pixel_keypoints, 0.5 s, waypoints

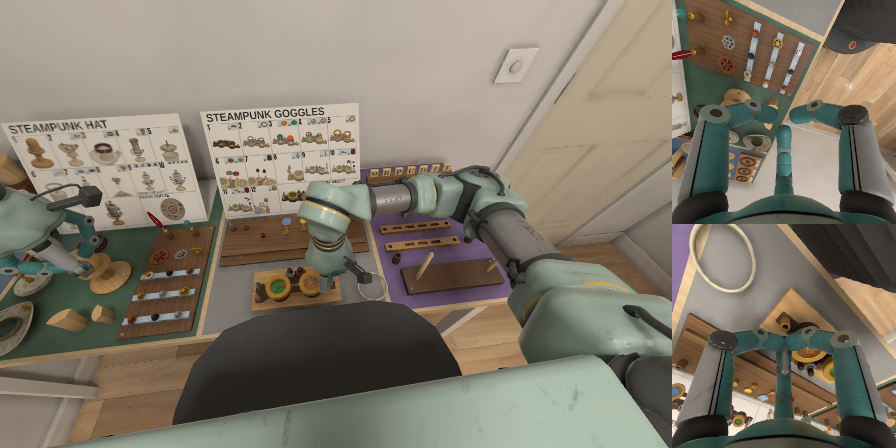R -13 120 565, 0 61 79, -96 23 -18, 1, tips 0 -8 131, 8 5 132, -7 4 132. L -413 65 395, -1 61 79, 85 42 -32, 16, tips 0 15 133, 14 -8 133, -14 -8 133. Base. Head -8 52. Camera 1387, 0 -61 -79

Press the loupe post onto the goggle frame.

R491540522499577519487582517t500513490i481489482m519489482 L168488499252565502242552498t500499500i500500500m500500500 B500500500
